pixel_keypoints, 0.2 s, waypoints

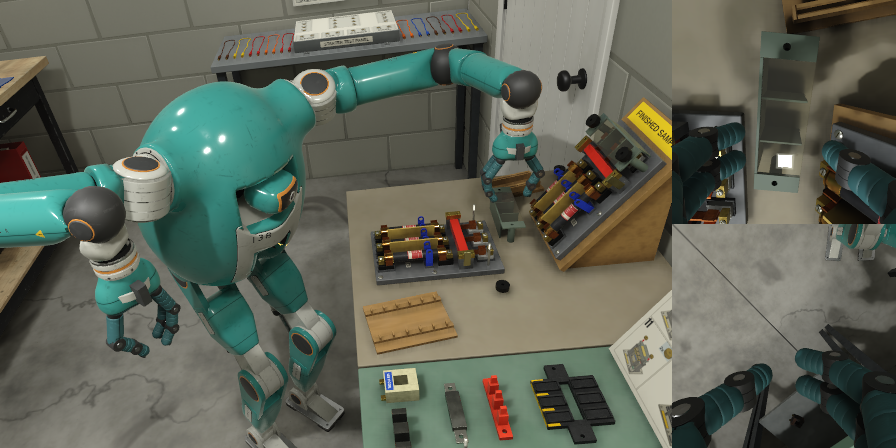R -278 176 830, 11 80 59, 63 -51 59, 17, tips 0 -17 145, 12 16 146, -12 16 147. L 378 -70 1192, 9 80 59, 100 -8 -5, 57, tips 0 38 146, 12 -37 147, -12 -37 147. Base. Camera 772, -11 -80 -59

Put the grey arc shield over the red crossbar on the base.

R290585501308682503325662499t500501500i500499500m500499500 L676382507691453505652456509t500500500i500500500m500500500 B500500500
